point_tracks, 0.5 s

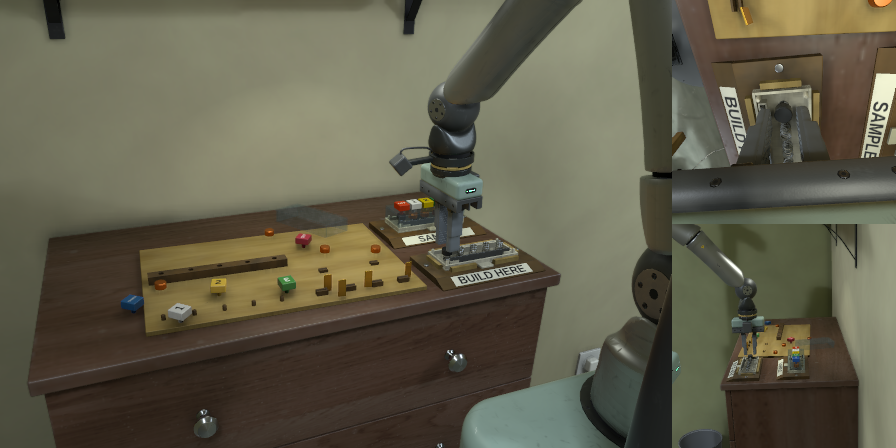R 185 27 940, 4 91 40, -38 -36 85, 22. Base. Camera 433, 2 -92 -38
0: (449.7, 170.5, 0.891)
1: (453.6, 244.4, 0.922)
2: (439.6, 234.5, 0.958)
base: (0.000, 0.000, 0.000)

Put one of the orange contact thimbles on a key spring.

0: (398.9, 157.8, 0.914)
1: (404.3, 231.3, 0.941)
2: (390.5, 220.6, 0.983)
